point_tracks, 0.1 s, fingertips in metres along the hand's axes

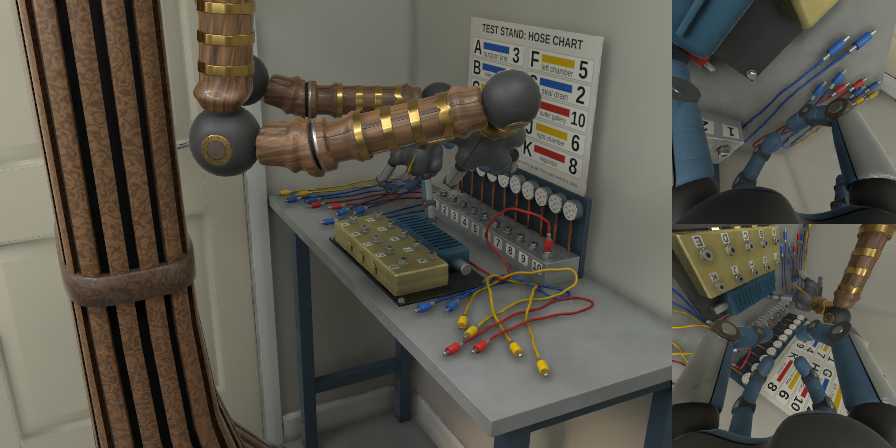R 234 -125 1243, -2 16 99, 55 -82 15, 52, tips 0 -35 179, 36 0 179, 0 36 179, -36 0 179. L 158 -84 1698, -21 62 75, -89 19 -41, 17, tips 0 18 162, 149 -1 155, 0 -19 163, -146 0 157. Camera 1485, -3 -93 -38
0: (482.3, 133.0, 1.125)
1: (456.0, 168.9, 1.238)
2: (477.1, 136.3, 1.249)
3 thumb: (0.000, -0.035, 0.179)
4 index: (0.036, 0.000, 0.179)
5 middle: (0.000, 0.036, 0.179)
6 ring: (-0.036, 0.000, 0.179)
10: (415.0, 153.8, 1.607)
11: (393.6, 189.7, 1.690)
12: (406.7, 187.1, 1.705)
13 thumb: (0.000, 0.018, 0.162)
14 index: (0.149, -0.001, 0.155)
15 middle: (0.000, -0.019, 0.163)
16 ring: (-0.146, 0.000, 0.157)

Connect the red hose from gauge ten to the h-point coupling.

0: (482.2, 132.9, 1.125)
1: (455.8, 168.9, 1.238)
2: (477.0, 136.2, 1.249)
6 ring: (-0.035, 0.000, 0.179)
10: (414.0, 154.1, 1.611)
11: (392.4, 189.3, 1.695)
12: (405.6, 186.7, 1.710)
14 index: (0.154, 0.001, 0.147)
